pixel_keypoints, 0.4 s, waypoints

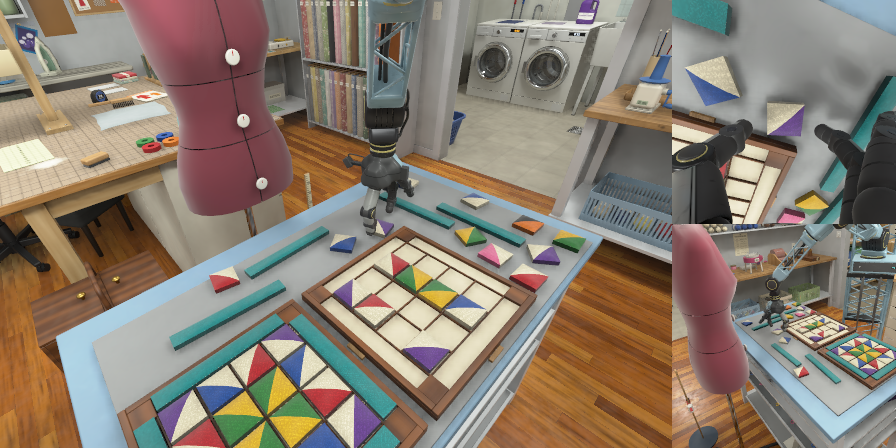R 117 -21 887, 5 82 58, 53 -51 68, 85, tips 0 -55 176, 30 121 160, 0 53 178, -30 124 157. Base. Camera 563, -5 -81 -58

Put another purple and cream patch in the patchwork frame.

R544426504532504502552471507t500500500i500504496m500500500r500500500 B500500500
